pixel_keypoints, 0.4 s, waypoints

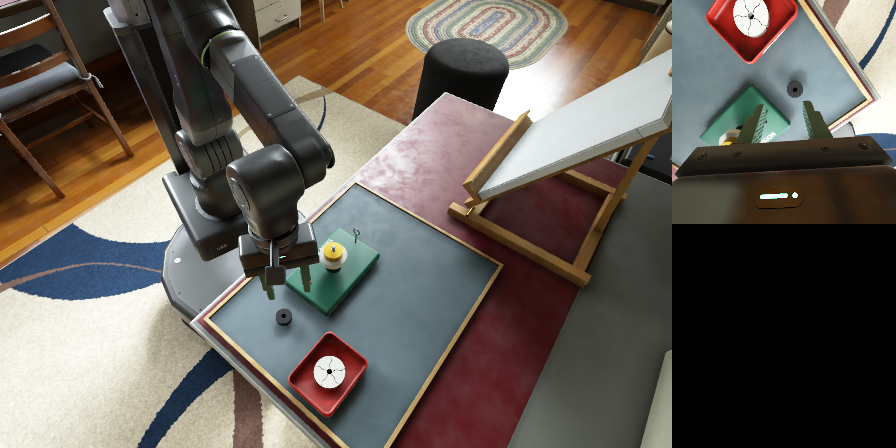R -80 106 633, 5 70 71, -97 20 -13, 49. Camera 670, 1 -61 -79

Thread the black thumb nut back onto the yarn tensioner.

R438570534466621540426626547
